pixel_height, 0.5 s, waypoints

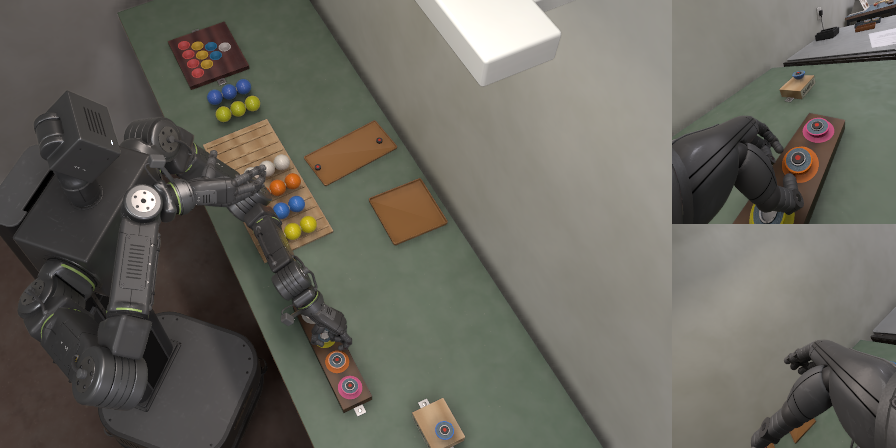R -221 1144 843, 35 28 90, 93 4 -37, 81, tips 13 -10 103, 18 89 104, 3 90 105, -11 90 102, -24 88 86. L -68 1666 689, -7 92 -38, -98 0 17, 19, tips 13 -18 90, 13 -62 94, 5 -37 62, -8 -34 55, -18 -33 50. Base. Camera 1729, -3 85 52, 100 3 0

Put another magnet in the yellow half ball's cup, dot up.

R236161585500500500500 L344266068500500500499t500500500i500501498m500500500r500500499l500500500 B500500500
